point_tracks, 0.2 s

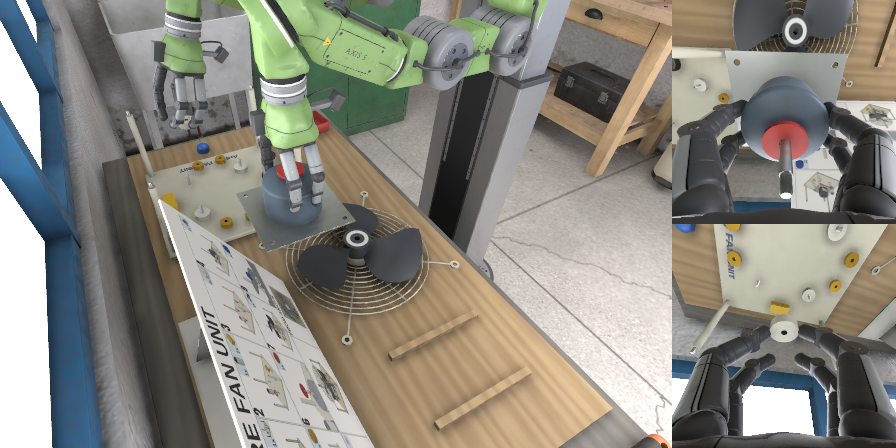R -304 -205 799, -25 83 50, 68 51 -52, 29, tips 18 -21 147, 18 23 147, -18 20 146, -18 -18 146. L -69 -64 658, -1 72 70, 46 62 -63, 78, tips 18 48 147, 18 -46 147, -18 -46 147, -18 49 147. Base. Camera 630, 1 -72 -69
0: (180.6, 51.5, 0.740)
1: (170.6, 111.5, 0.812)
2: (183.0, 121.2, 0.787)
3: (0.018, -0.021, 0.147)
4: (0.018, 0.023, 0.147)
5: (-0.018, 0.020, 0.146)
6: (-0.018, -0.018, 0.146)
10: (285.4, 114.2, 0.575)
11: (304.0, 200.7, 0.627)
12: (279.4, 166.0, 0.689)
13: (0.018, 0.048, 0.147)
14: (0.018, -0.046, 0.147)
15: (-0.018, -0.046, 0.147)
16: (-0.018, 0.049, 0.147)
base: (0.000, 0.000, 0.000)

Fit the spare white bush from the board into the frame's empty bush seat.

0: (180.9, 50.1, 0.742)
1: (172.7, 111.6, 0.810)
2: (181.2, 118.2, 0.793)
3: (0.018, -0.020, 0.147)
4: (0.018, 0.020, 0.146)
5: (-0.018, 0.019, 0.146)
10: (284.8, 108.8, 0.573)
11: (301.4, 193.2, 0.630)
12: (280.7, 164.3, 0.683)
13: (0.017, 0.019, 0.143)
14: (0.022, 0.001, 0.133)
15: (-0.014, 0.001, 0.134)
16: (-0.014, -0.001, 0.134)
base: (0.000, -0.001, -0.001)
